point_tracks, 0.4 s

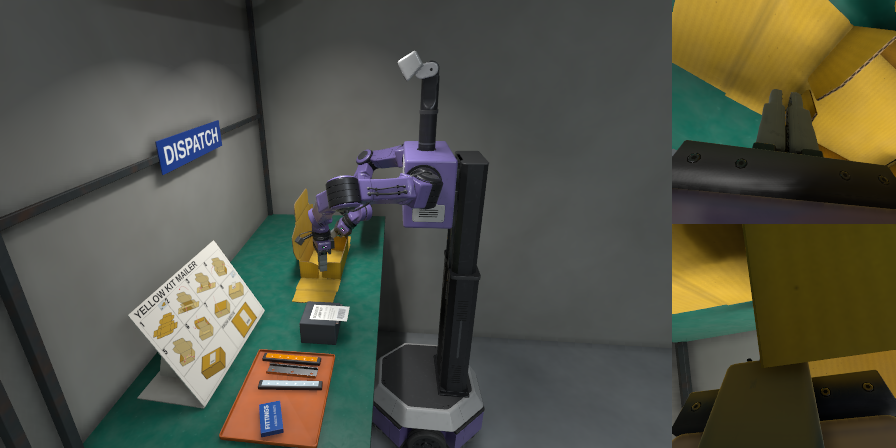R -43 67 1767, -74 57 35, -14 38 -91, 2. L -50 164 1509, 3 92 39, -27 -37 89, 7. Base. Camera 797, -3 -92 -38
0: (345.4, 222.7, 1.725)
1: (325.7, 237.1, 1.777)
2: (324.9, 239.1, 1.757)
10: (320.4, 237.5, 1.463)
11: (320.9, 264.4, 1.521)
12: (322.6, 267.7, 1.497)
base: (0.000, 0.000, 0.000)

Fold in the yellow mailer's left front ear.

0: (344.8, 224.9, 1.730)
1: (325.4, 239.4, 1.782)
2: (324.6, 241.3, 1.763)
10: (312.6, 253.2, 1.391)
11: (314.7, 280.7, 1.450)
12: (314.3, 284.8, 1.423)
